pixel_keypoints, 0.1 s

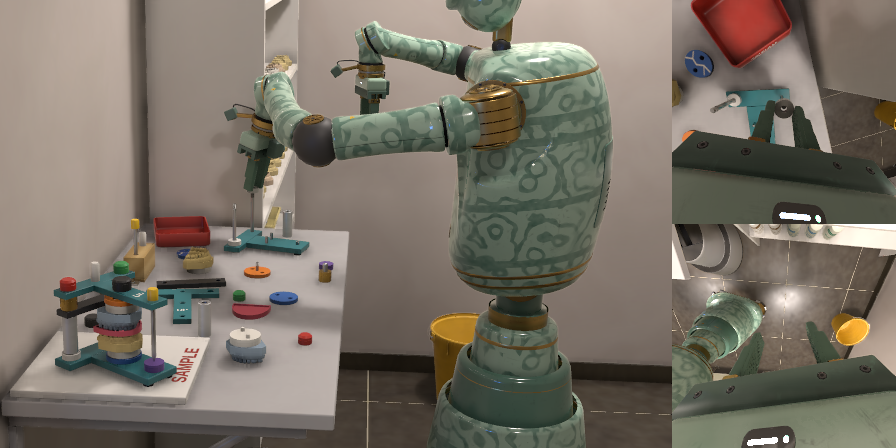R 81 -243 2448, -3 96 26, -26 -26 93, 60. L -177 -88 2137, -23 89 39, 53 -22 82, 26. Base. Camera 1486, 3 -96 -28

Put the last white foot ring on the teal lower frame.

R533280500 L429365501421440496415443506 B500500500
